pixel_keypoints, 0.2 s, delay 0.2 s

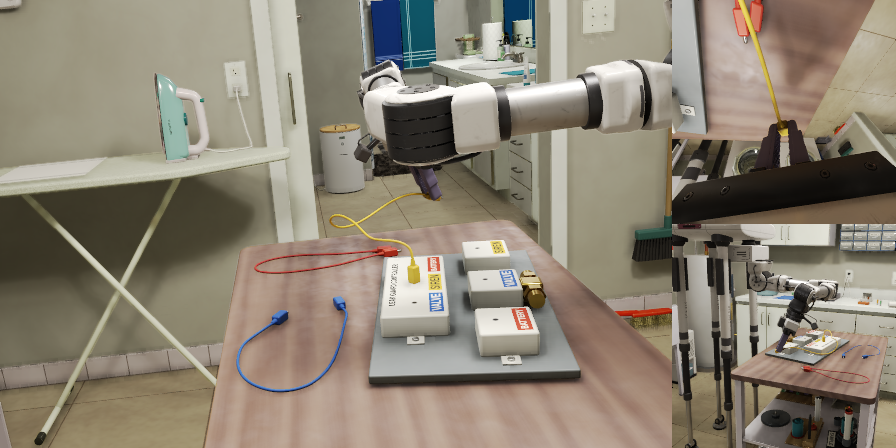R 174 -60 1334, 43 80 43, -47 -21 86, 12. Base. Camera 420, -9 -96 -27

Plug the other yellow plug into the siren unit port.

R589302479600403473594402466 B500500500
